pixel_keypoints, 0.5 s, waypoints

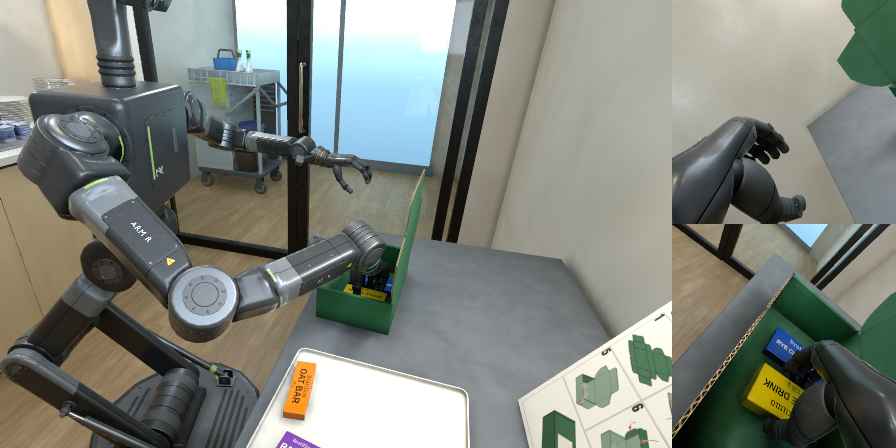R 59 169 891, -5 90 43, 32 -39 86, 45, tips 15 14 125, 21 74 126, 4 74 126, -12 74 122, -28 73 109. L 72 -127 1222, 54 82 18, -77 41 48, 54, tips 15 -12 124, 21 -81 125, 4 -82 125, -12 -82 122, -28 -84 109. Base. Camera 557, 5 -90 -43

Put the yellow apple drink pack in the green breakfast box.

R529524487520605480529578495t500494500i500509500m500509500r500509500l501510500 L501394500511449502531432498t500500500i500500500m500500500r500500500 B500500500
